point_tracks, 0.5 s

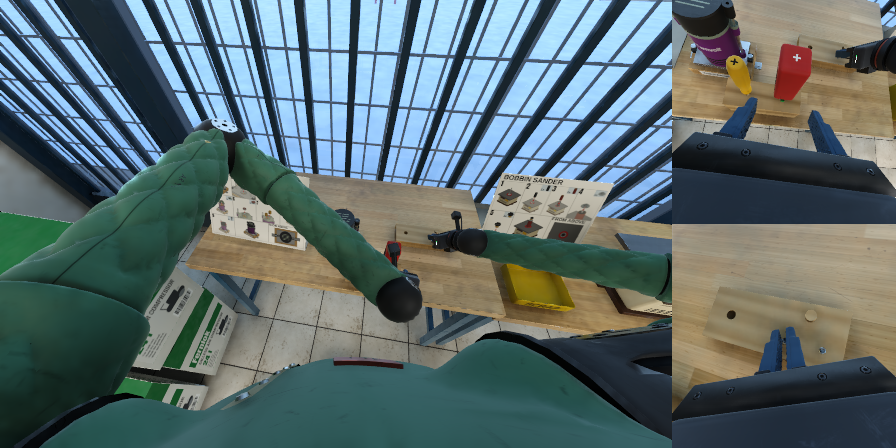R 387 51 896, -17 -2 98, 96 -23 16, 8. L 157 134 644, 16 -6 98, 97 19 -15, 72. Base. Head -8 52. Camera 799, 0 -61 -79
0: (452.4, 238.6, 0.778)
1: (428.6, 236.7, 0.894)
2: (434.7, 235.0, 0.898)
10: (393.4, 282.9, 0.526)
11: (405.8, 273.1, 0.637)
12: (373.5, 265.9, 0.651)
base: (0.000, 0.000, 0.000)
head: (-0.141, 0.908)

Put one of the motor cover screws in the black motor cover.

0: (453.6, 229.1, 0.735)
1: (428.5, 228.6, 0.850)
2: (433.1, 227.1, 0.854)
10: (393.4, 282.8, 0.526)
11: (405.9, 273.0, 0.638)
12: (373.6, 265.8, 0.651)
